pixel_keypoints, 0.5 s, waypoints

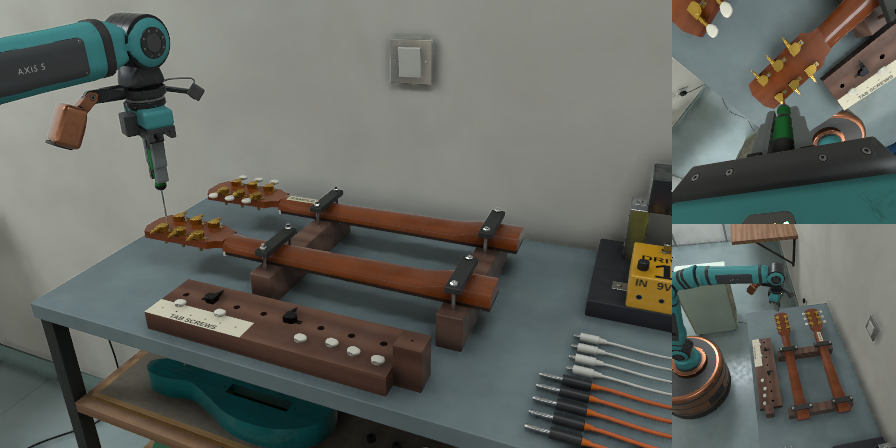R -309 -88 1070, 4 90 43, 57 33 -75, 20. Base. Camera 555, -4 -91 -42

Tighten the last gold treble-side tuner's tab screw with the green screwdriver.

R313327501322426494326430507 B500500500
